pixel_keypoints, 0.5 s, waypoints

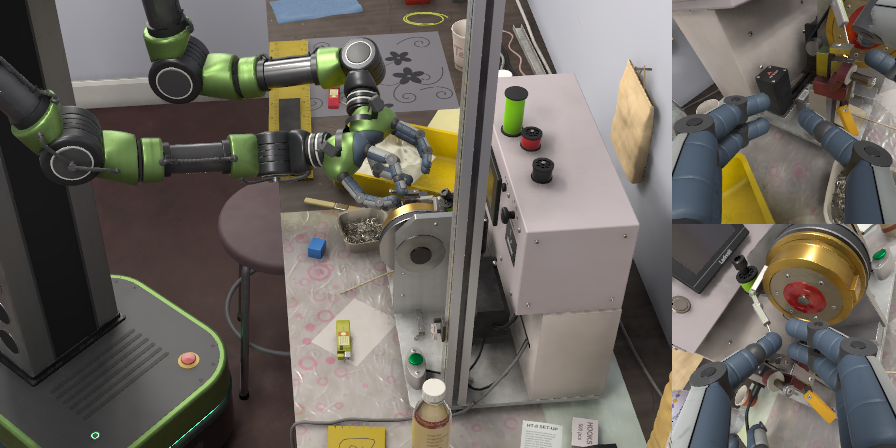R 98 -50 1854, 73 57 -38, -60 80 5, 3, tips 0 -10 145, 12 10 147, -12 10 146. L 137 -93 1944, 64 70 -32, -77 58 -25, 24, tips 0 21 146, 12 -20 147, -12 -20 146. Camera 1362, -1 -75 -66

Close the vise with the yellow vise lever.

R476404480539446480524478480t500487500i500513500m500513500 L503369496547448517563418519t500501500i500500500m500500500
